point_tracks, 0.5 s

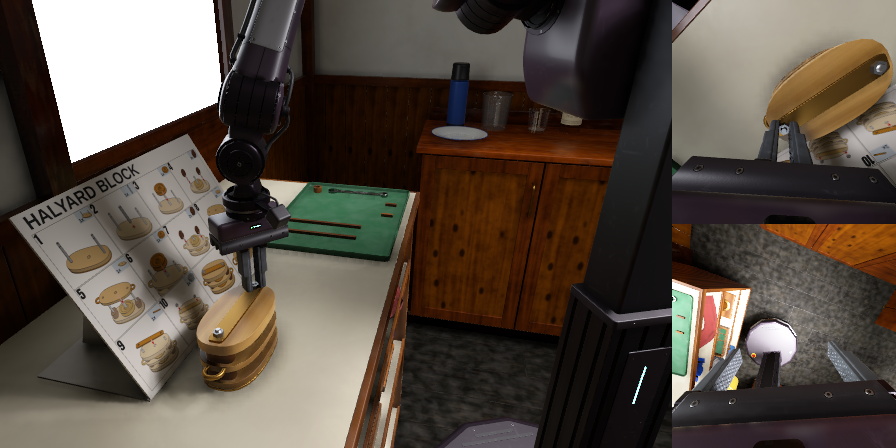R 559 -422 1202, 0 91 42, 98 -8 16, 110. L -132 91 777, 0 90 43, -83 24 -51, 12. Base. Camera 1371, 0 -91 -42
0: (569.9, 0.0, 1.151)
1: (536.1, 53.7, 1.192)
2: (583.7, 52.6, 1.213)
10: (246.8, 211.6, 0.725)
11: (243.6, 283.0, 0.768)
12: (261.8, 276.9, 0.785)
base: (0.000, 0.000, 0.000)

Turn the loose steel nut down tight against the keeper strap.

0: (570.0, -0.1, 1.151)
1: (536.1, 53.7, 1.192)
2: (583.7, 52.6, 1.213)
10: (246.7, 212.0, 0.726)
11: (247.7, 278.8, 0.781)
12: (257.8, 281.9, 0.772)
